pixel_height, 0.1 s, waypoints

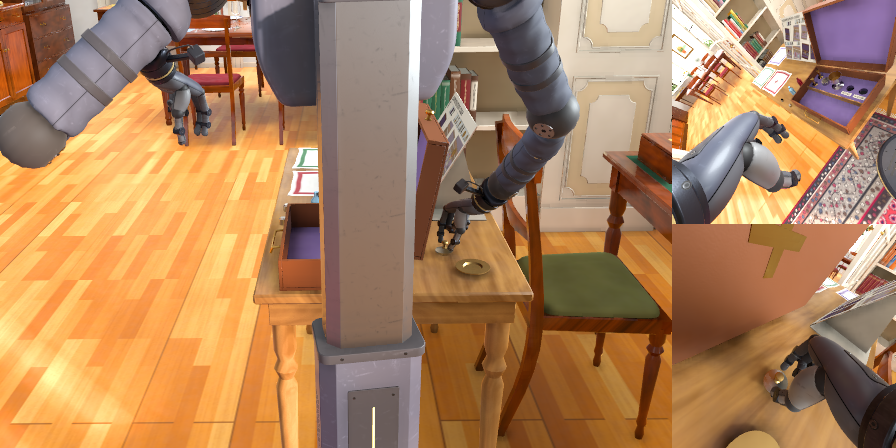R 260 711 1572, -29 96 -6, -41 -6 91, 17, tips 15 24 124, 15 69 126, 7 44 74, -10 40 66, -22 39 60. L -290 365 1341, 0 100 0, -38 0 -92, 52, tips 15 -13 125, 23 -81 126, 6 -80 125, -10 -40 66, -22 -39 59. Base. Camera 742, -1 39 92, 100 2 0

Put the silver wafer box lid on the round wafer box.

R445240031503492491499t500500500i500499500m500500500r500500500l501500500 L190132377499500501500t500501500i501500500m500500500r500500500l500500500 B500500500
